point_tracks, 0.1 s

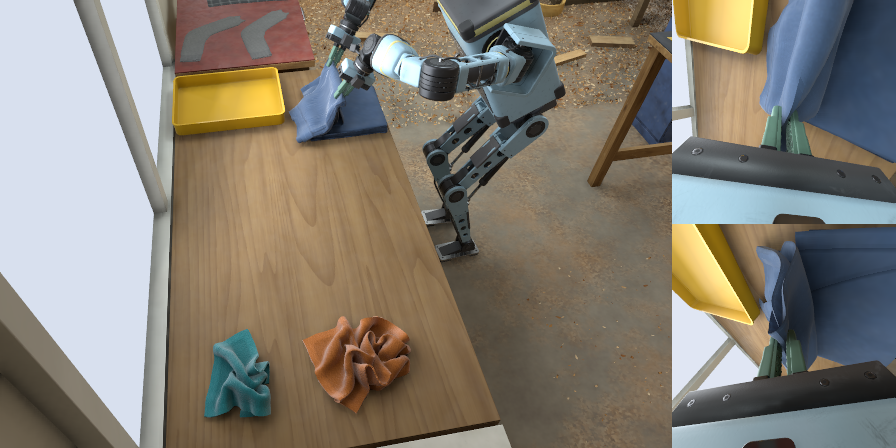R -16 -562 1901, -43 86 27, 82 25 51, 8. L 11 -424 1777, -56 55 62, 82 26 51, 8. Base. Camera 1198, 0 -66 -75
0: (345.4, 31.2, 1.868)
1: (327.3, 62.1, 1.894)
2: (333.8, 65.3, 1.908)
10: (360.0, 68.2, 1.703)
11: (341.9, 96.2, 1.784)
12: (334.9, 92.9, 1.770)
base: (0.000, 0.000, 0.000)

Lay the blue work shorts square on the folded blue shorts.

0: (351.7, 35.8, 1.886)
1: (333.1, 66.0, 1.909)
2: (338.9, 69.1, 1.923)
10: (366.9, 73.0, 1.720)
11: (347.2, 99.9, 1.799)
12: (341.2, 96.8, 1.785)
